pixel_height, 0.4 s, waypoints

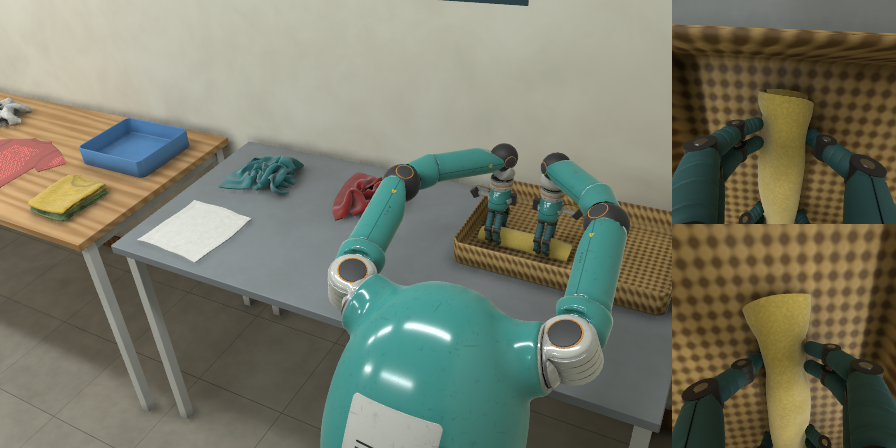R 457 1120 1464, -4 100 -4, -52 -6 -85, 43, tips 0 -31 146, 12 30 147, -12 30 147. L 343 1119 1532, -4 100 -5, 51 6 86, 44, tips 0 31 146, 12 -30 147, -12 -30 147. Base. Camera 1153, -5 56 82, 100 10 0

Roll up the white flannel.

R545243033502500498512t500494500i500507500m500507500 L498232033502500499511t500506500i500494500m500494500 B500500500
